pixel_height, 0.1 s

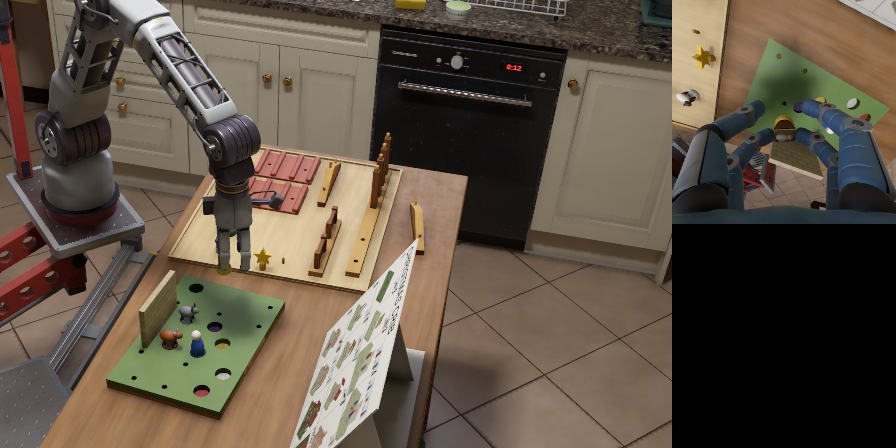R -133 1091 1409, 0 100 1, 17 1 -99, 39, tips 18 -28 147, 18 27 147, -18 20 146, -18 -19 145. Base. Camera 1253, 3 58 81, 100 -5 0

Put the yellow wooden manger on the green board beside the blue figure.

R230290130499537501501t500500500i500500500m500495499r500506498 B500500500
